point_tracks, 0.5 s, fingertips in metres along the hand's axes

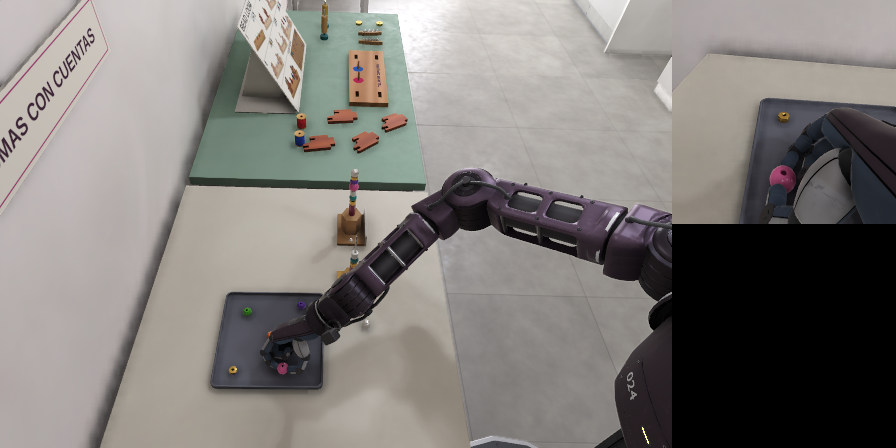R -98 267 850, -18 95 25, -94 -23 23, 7, tips 15 24 90, 15 52 92, 6 37 58, -8 33 52, -18 33 48. Base. Camera 832, 3 -67 -74
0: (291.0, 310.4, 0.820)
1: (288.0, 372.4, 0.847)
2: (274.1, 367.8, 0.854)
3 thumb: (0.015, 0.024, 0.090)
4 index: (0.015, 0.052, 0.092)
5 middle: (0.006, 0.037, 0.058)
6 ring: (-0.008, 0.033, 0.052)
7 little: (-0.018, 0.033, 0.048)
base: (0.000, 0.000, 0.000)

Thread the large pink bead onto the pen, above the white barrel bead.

0: (312.0, 255.3, 0.794)
1: (306.3, 320.6, 0.822)
2: (295.7, 317.4, 0.826)
3 thumb: (0.015, 0.028, 0.088)
4 index: (0.016, 0.047, 0.089)
5 middle: (0.006, 0.037, 0.054)
6 ring: (-0.008, 0.034, 0.049)
7 little: (-0.017, 0.034, 0.045)
